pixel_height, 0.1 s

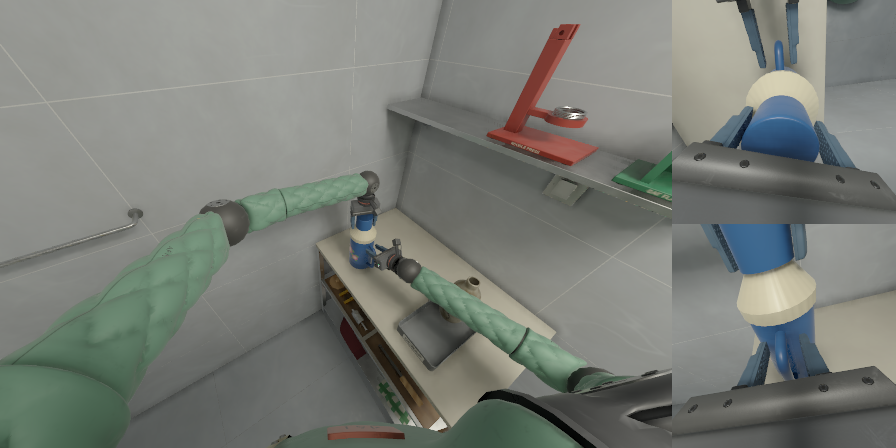R 160 748 640, -50 35 79, 85 1 53, 42. L 116 660 707, 1 100 0, -98 1 -19, 83. Base. Camera 915, 0 68 73, 100 0 0

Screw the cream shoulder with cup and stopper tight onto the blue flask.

R372248166500498499516 L362223254500503501510 B500500500
